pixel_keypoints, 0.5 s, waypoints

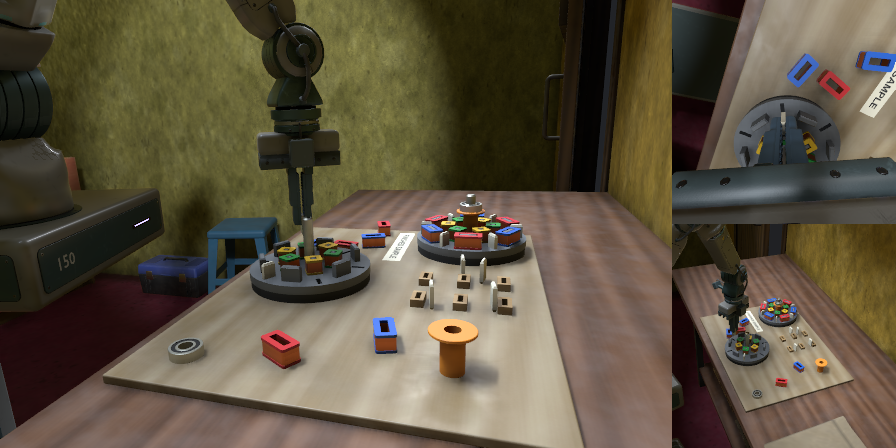R -49 -12 698, 4 97 25, 98 -9 19, 4. Camera 1042, -5 -97 -25

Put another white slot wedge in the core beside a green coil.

R459379507459502507471501506
